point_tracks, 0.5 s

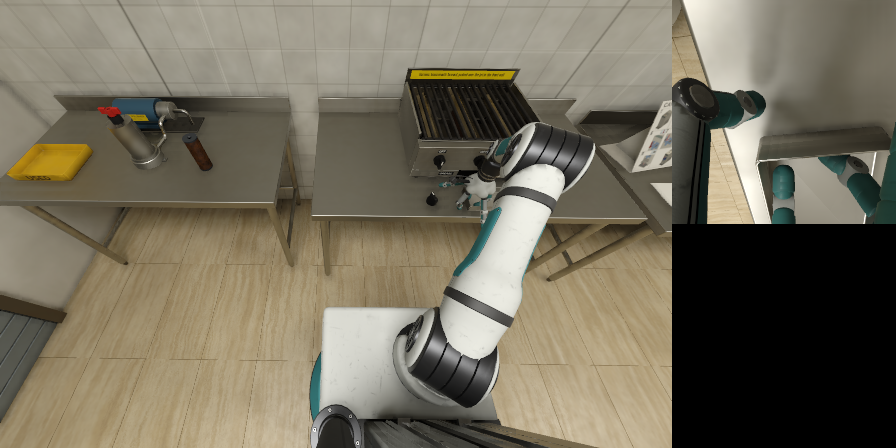R 510 -81 983, 0 54 84, 88 -40 26, 54, tips 0 -35 147, 113 -37 129, 20 29 147, -21 28 146, -113 -37 129. Base. Camera 803, 0 -54 -84
0: (480.8, 181.2, 0.882)
1: (458.7, 205.9, 0.973)
2: (472.9, 198.7, 0.993)
3: (0.000, -0.035, 0.147)
4: (0.113, -0.037, 0.129)
5: (0.020, 0.029, 0.147)
6: (-0.021, 0.028, 0.146)
7: (-0.113, -0.037, 0.129)
base: (0.000, 0.000, 0.000)

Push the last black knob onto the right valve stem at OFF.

0: (463.0, 180.7, 0.883)
1: (442.7, 205.4, 0.974)
2: (457.0, 198.3, 0.994)
4: (0.114, -0.037, 0.128)
5: (0.021, 0.027, 0.147)
7: (-0.112, -0.036, 0.130)
